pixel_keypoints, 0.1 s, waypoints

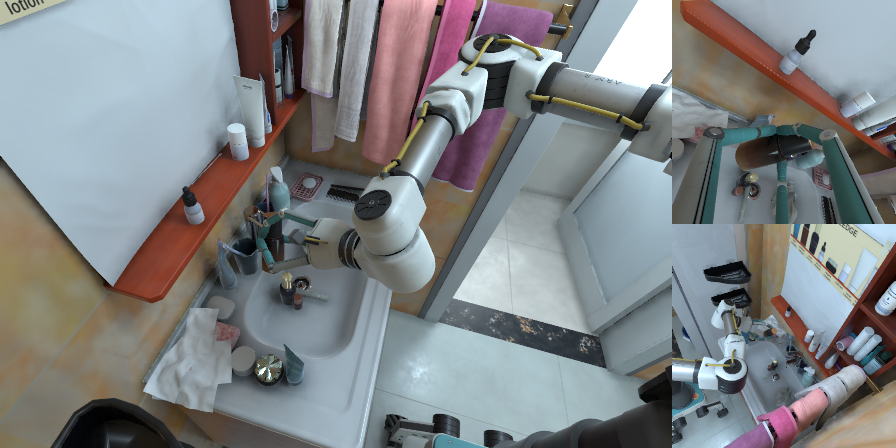R -131 18 656, -75 -9 66, 48 -75 45, 32, tips 0 -19 196, 3 -10 196, -36 16 200. Base. Camera 895, 6 -66 -75

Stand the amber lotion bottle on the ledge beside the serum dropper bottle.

R463529430408520436418492414t500505499i477502492m528485493 B500500500
